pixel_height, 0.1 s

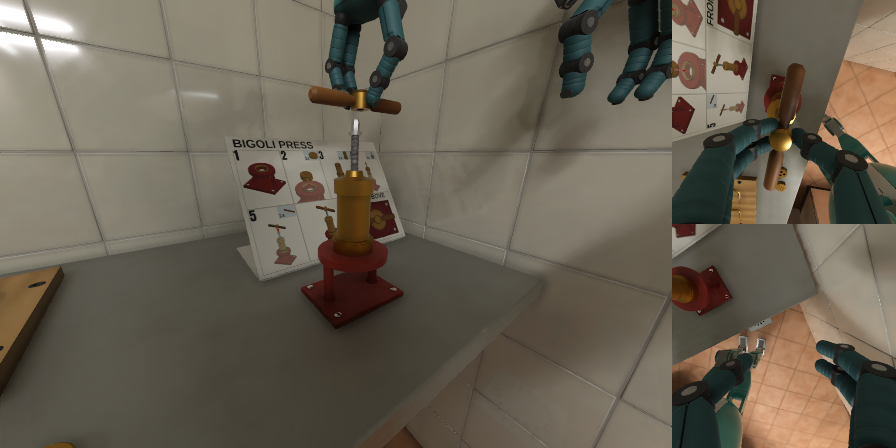R 299 -75 283, 0 100 1, 98 0 19, 69, tips 0 -44 145, 12 43 146, -12 42 147. L 37 -75 336, 0 100 1, 69 1 -73, 14, tips 0 15 145, 12 -14 147, -12 -18 146. Base. Head 0 17. Camera 230, 0 30 96, 100 0 0

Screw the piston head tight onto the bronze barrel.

R604083304500500500501t500499500i500500500m500501500 L360097301502501500486t500489496i500506498m500511496 B500500500 E500500
